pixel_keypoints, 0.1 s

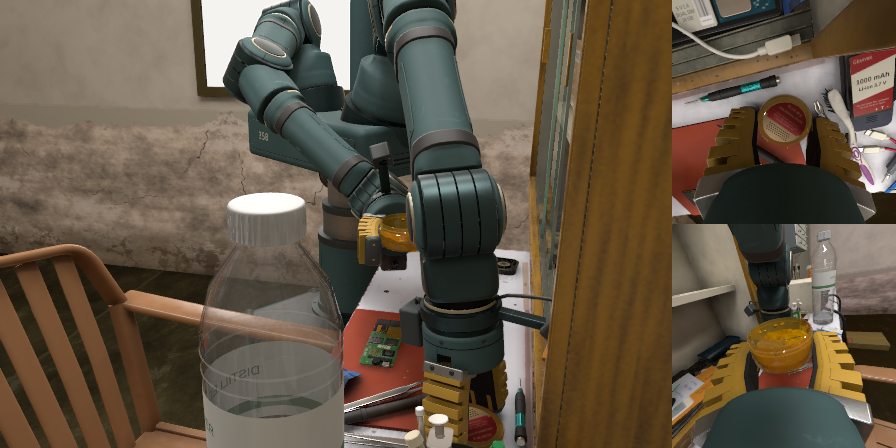R 77 26 677, 8 30 -95, -100 3 -8, 53. L 122 178 569, 12 95 28, -62 29 -73, 53. Camera 365, -1 -95 -31

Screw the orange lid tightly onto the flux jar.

R551486499597533499541536500 L622610501613816507645762496
